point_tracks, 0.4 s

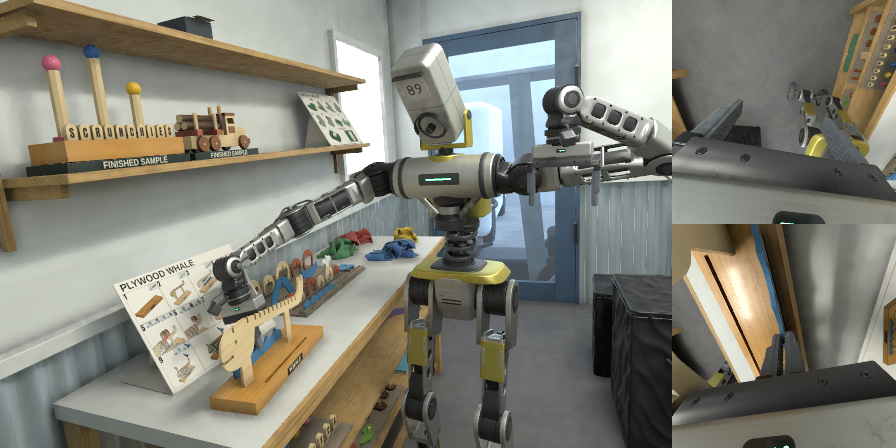R -205 309 1156, 33 94 9, -88 28 38, 5. L 489 -52 967, 9 98 18, -83 -3 55, 110. Base. Camera 553, -9 -98 -18
0: (239.4, 299.7, 1.146)
1: (259.7, 341.8, 1.151)
2: (251.7, 343.5, 1.161)
10: (561.5, 142.6, 0.946)
11: (529.1, 199.0, 1.003)
12: (596.2, 198.7, 0.931)
base: (0.000, 0.000, 0.000)

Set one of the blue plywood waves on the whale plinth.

0: (239.5, 301.1, 1.149)
1: (258.0, 343.6, 1.156)
2: (251.7, 344.8, 1.163)
10: (561.4, 142.7, 0.946)
11: (529.0, 199.1, 1.003)
12: (596.1, 198.8, 0.931)
